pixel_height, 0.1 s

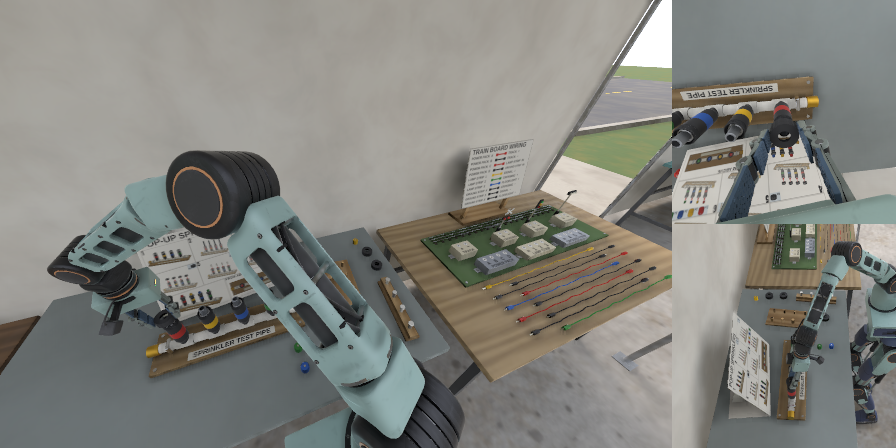R -466 567 316, -11 98 18, -87 -1 -50, 46. Base. Camera 755, 0 62 78, 100 0 0

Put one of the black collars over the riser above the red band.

R163317177500500500489 B500500500
